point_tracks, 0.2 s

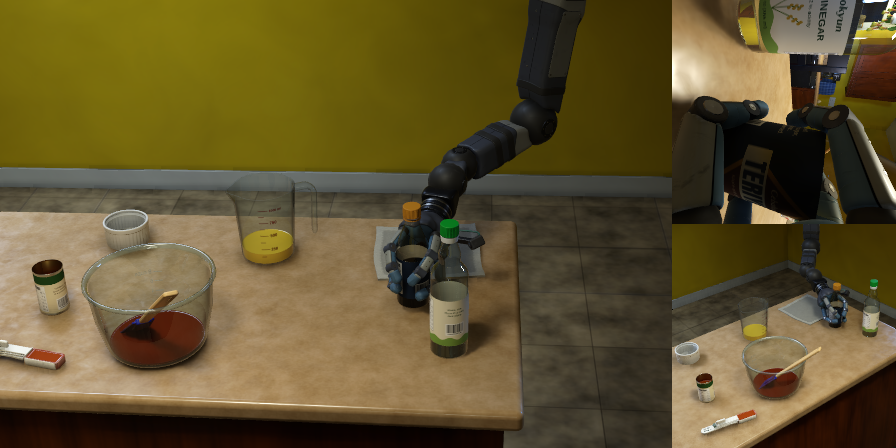R 120 101 1924, -35 71 -61, -77 -59 -25, 33, tips 0 -33 145, 16 -2 142, -2 17 142, -23 2 143. Camera 1998, -4 -88 -48
0: (425.8, 231.8, 1.997)
1: (416.7, 290.9, 1.930)
2: (393.3, 273.2, 1.917)
3: (0.000, -0.033, 0.145)
4: (0.016, -0.002, 0.142)
5: (-0.002, 0.017, 0.142)
6: (-0.023, 0.002, 0.143)

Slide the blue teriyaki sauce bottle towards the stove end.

0: (440.1, 232.2, 1.992)
1: (431.1, 289.2, 1.923)
2: (414.5, 276.9, 1.912)
3: (-0.001, -0.016, 0.138)
4: (0.010, 0.002, 0.140)
5: (0.003, 0.011, 0.140)
6: (-0.003, -0.012, 0.134)
